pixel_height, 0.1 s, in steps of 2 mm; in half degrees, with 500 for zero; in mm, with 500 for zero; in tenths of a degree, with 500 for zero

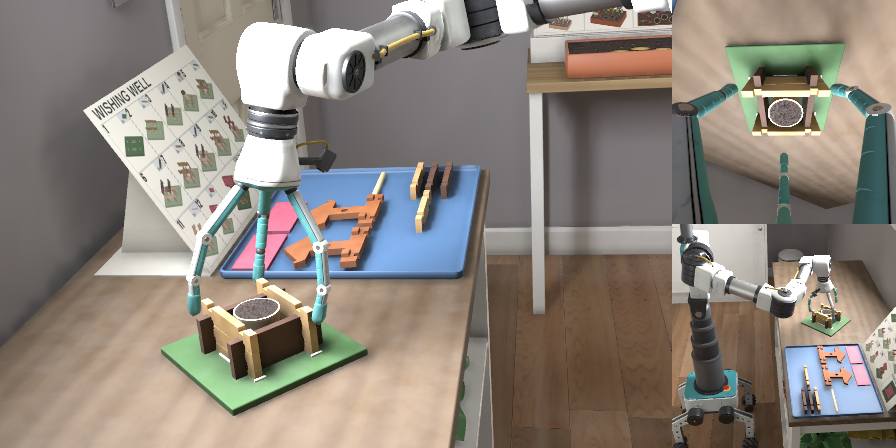R -146 506 1010, -20 97 -12, 8 -11 -99, 153, tips 0 -83 199, 72 42 199, -71 41 200. Base. Camera 1383, -4 38 92, 100 10 0

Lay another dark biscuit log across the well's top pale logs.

R257292441500500500501t500500500i500500500m500499499 B500500500
